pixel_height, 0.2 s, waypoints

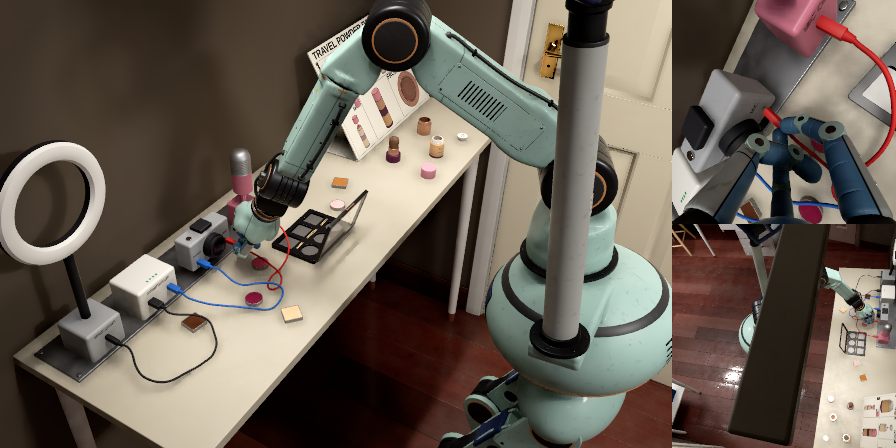R -201 908 1139, -43 83 35, 75 55 -37, 12, tips 0 28 100, 7 0 141, -7 -1 141. Base. Camera 1084, 0 60 80, 100 0 0

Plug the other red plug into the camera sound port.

R238242177500500500503t500500500i484496490m517496489 B500500500
